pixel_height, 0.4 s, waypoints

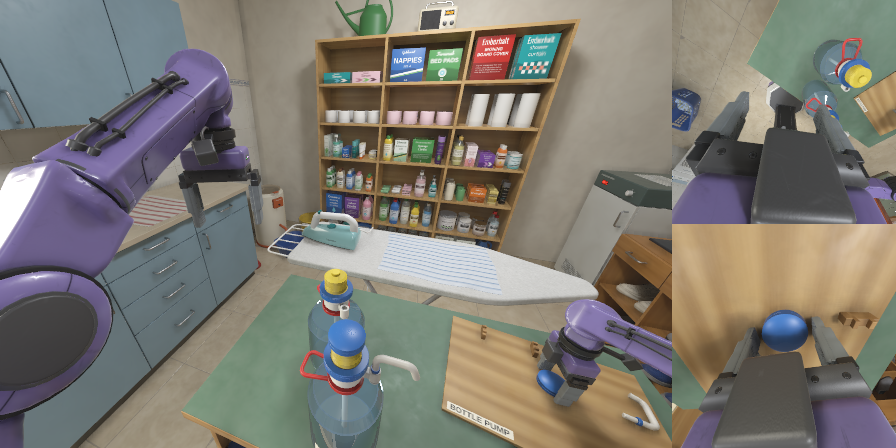R 533 614 368, 0 100 0, 26 0 96, 76. L -196 190 412, 0 100 0, 99 0 12, 94. Base. Camera 639, 0 44 90, 100 0 0

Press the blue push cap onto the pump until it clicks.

R552381023500500500473 L228216449 B500500500
